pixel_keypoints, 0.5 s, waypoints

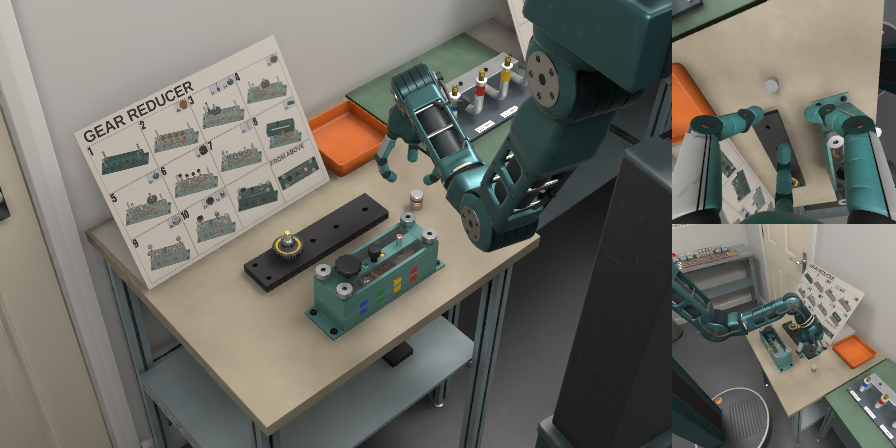R 133 -98 1680, 0 70 71, -13 71 -70, 56, tips 0 -36 153, 31 18 152, -31 18 152. Base. Camera 1243, -1 -71 -71

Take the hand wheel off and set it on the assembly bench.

R524431411522486418525539412t500500500i500500500m500500500 B500500500
